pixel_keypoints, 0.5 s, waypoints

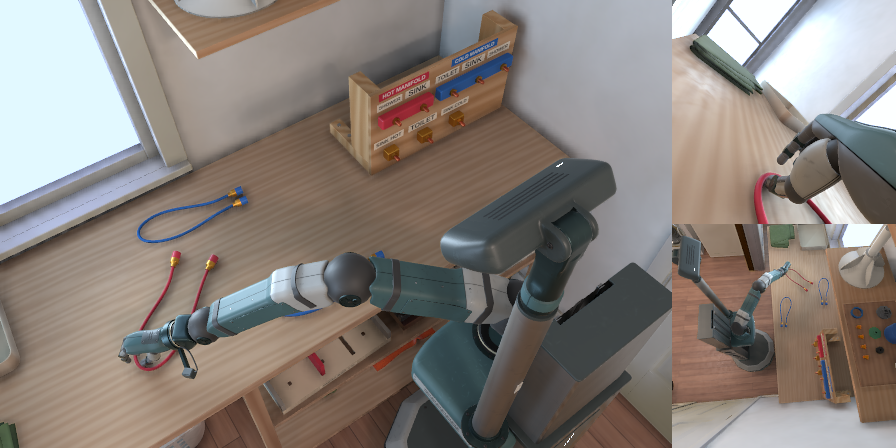R -459 314 1371, -38 56 74, -92 -25 -29, 9, tips 15 30 124, 16 65 125, 6 44 74. Base. Camera 1273, -5 -61 -79

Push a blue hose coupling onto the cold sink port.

R342709465344744468328743466t501495500i500500500m500500500 B500500500
